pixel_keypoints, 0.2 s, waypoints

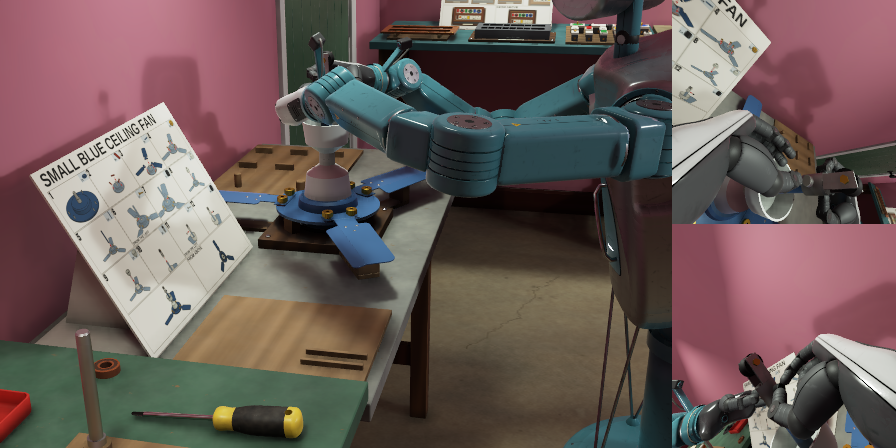R -16 -252 1608, -23 40 -89, -96 -26 14, 2, tips 17 33 107, 18 56 108, 7 45 63. L -44 -223 1551, 27 -31 91, 83 -41 -38, 18, tips 15 -30 125, 23 -63 125, 6 -63 126. Base. Camera 616, -2 -93 -36

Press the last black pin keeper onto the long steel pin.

R503268498494293498486289497t502518488i504483487m500499501 L452327500484299499464316501t500500500i500500500m500499500 B500500500
